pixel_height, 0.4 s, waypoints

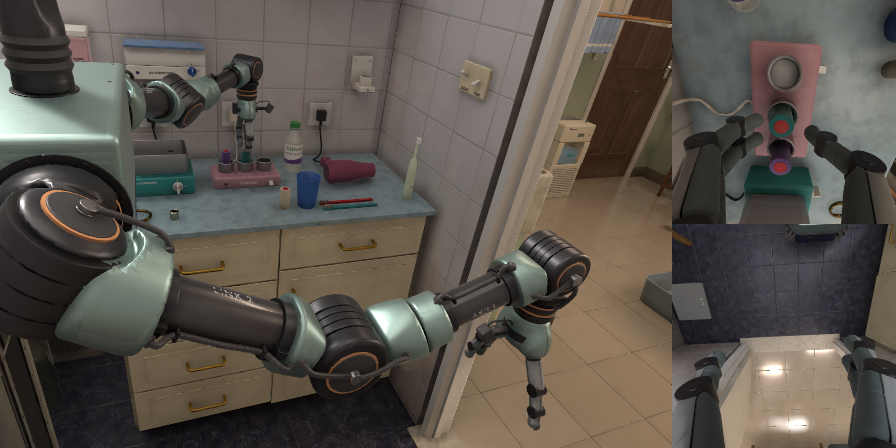R 334 559 522, 0 100 0, -35 0 94, 126, tips 0 -75 146, 12 74 147, -12 74 147. L -224 525 1364, 0 100 0, 35 0 -93, 45, tips 0 31 145, 12 -30 146, -12 -31 146. Camera 648, 5 49 87, 99 -11 0

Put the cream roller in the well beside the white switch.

R502380089500500500500 L258144147500500498501t500500500i500500500m500500500
